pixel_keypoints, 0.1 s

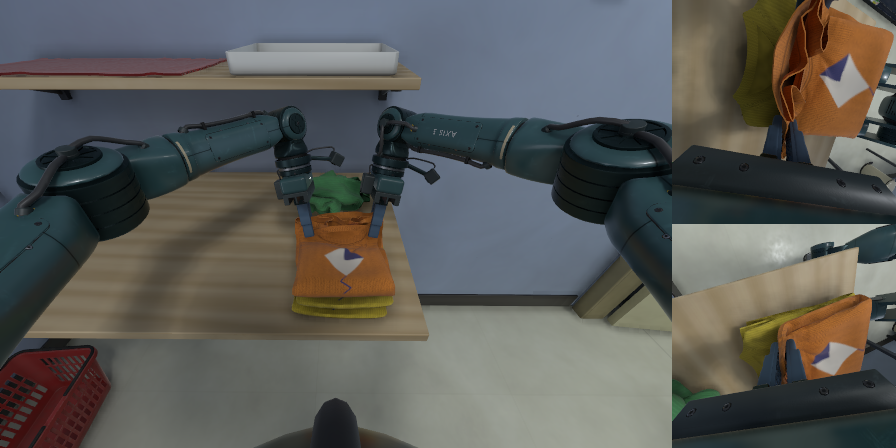R 79 13 551, -17 92 34, 0 35 -94, 8. L -57 12 552, 17 92 34, -2 35 -94, 7. Base. Head 0 38. Camera 1207, 0 -79 -62

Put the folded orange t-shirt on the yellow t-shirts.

R549425512535505504536510515 L460424510472510513473504502 B500500500 E500500
